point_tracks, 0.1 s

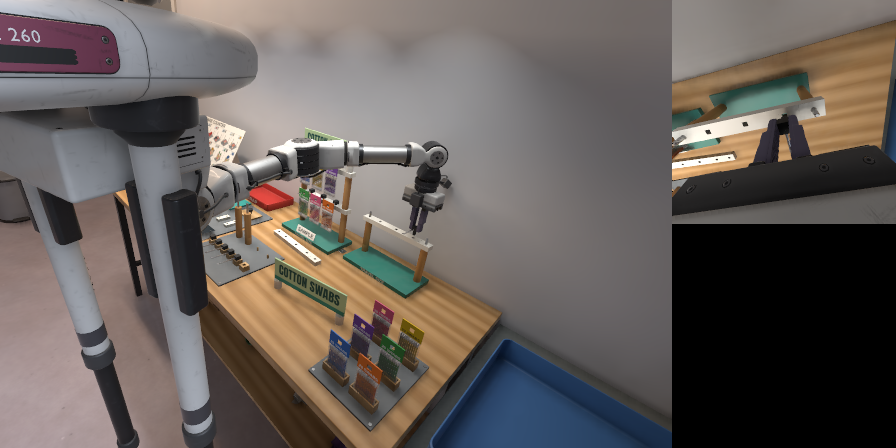R 246 8 1001, -11 89 44, 69 38 -61, 15. Base. Camera 1404, 10 -89 -45
0: (424.0, 188.8, 0.948)
1: (410.4, 223.4, 1.011)
2: (420.0, 227.7, 0.990)
base: (0.000, 0.000, 0.000)

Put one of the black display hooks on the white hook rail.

0: (423.9, 189.7, 0.947)
1: (412.4, 225.1, 1.006)
2: (417.9, 227.6, 0.994)
